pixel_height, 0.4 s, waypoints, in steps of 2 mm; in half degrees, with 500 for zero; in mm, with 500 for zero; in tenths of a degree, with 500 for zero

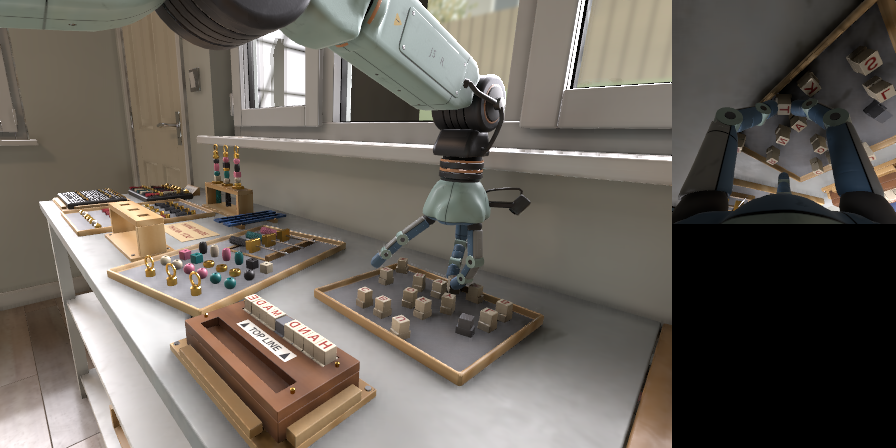R 180 211 511, 0 100 0, -58 0 -82, 81, tips 0 -16 147, 14 9 147, -97 56 127. Base. Camera 1003, 1 25 97, 100 -2 0

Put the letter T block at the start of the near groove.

R449271399500500500484t500504499i498496498m500500499 B500500500
